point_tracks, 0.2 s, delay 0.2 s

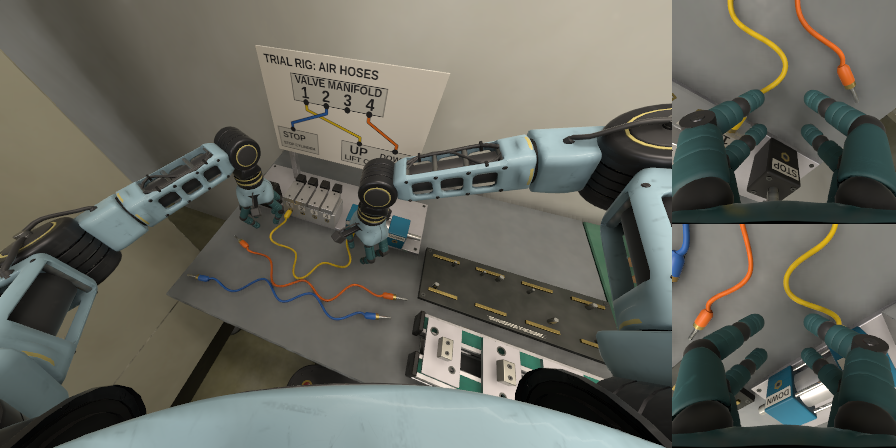R 69 62 573, -2 60 80, -53 -69 50, 34, tips 19 -25 131, 19 25 131, -19 25 131, -19 -25 131. L -195 -19 631, 0 59 80, -96 22 -16, 34, tips 18 25 131, 19 -25 131, -19 -25 131, -19 25 131. Base. Head -2 54. Camera 586, 0 -58 -81
0: (369.5, 218.4, 0.477)
1: (368.9, 255.8, 0.560)
2: (356.4, 239.9, 0.586)
3: (0.019, -0.025, 0.131)
4: (0.019, 0.025, 0.131)
5: (-0.019, 0.025, 0.131)
6: (-0.019, -0.025, 0.131)
10: (251.7, 184.5, 0.534)
11: (254.6, 218.2, 0.627)
12: (274.2, 214.1, 0.635)
13: (0.018, 0.025, 0.131)
14: (0.019, -0.025, 0.131)
15: (-0.019, -0.025, 0.131)
16: (-0.019, 0.025, 0.131)
base: (0.000, 0.000, 0.000)
head: (-0.033, 0.943)

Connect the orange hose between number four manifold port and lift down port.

0: (384.9, 243.3, 0.455)
1: (376.7, 279.4, 0.536)
2: (374.8, 258.9, 0.568)
10: (233.1, 194.7, 0.531)
11: (240.7, 230.8, 0.616)
12: (257.0, 219.1, 0.640)
